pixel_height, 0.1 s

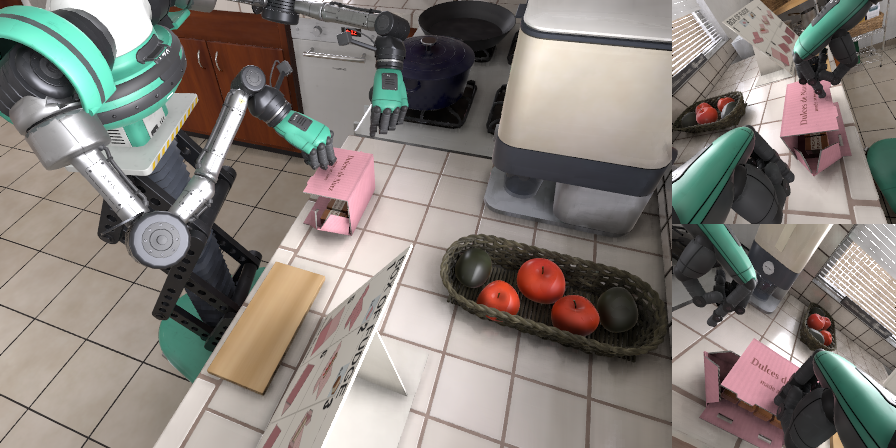R -77 608 749, 11 99 2, 91 -9 -40, 0, tips 21 44 81, 17 49 125, 6 43 75, -10 40 66, -22 39 59. L 37 614 861, -20 98 0, -5 -1 100, 0, tips 21 -44 80, 18 -48 124, 6 -44 75, -10 -40 66, -23 -39 60. Base. Camera 723, -6 72 69, 100 8 0

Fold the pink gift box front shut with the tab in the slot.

R320165110500501500500t500501501i499501500m500500500r500500500l500500500 L386142109500509501500t500500500i499500500m500501500r500500500l500500500 B500500500
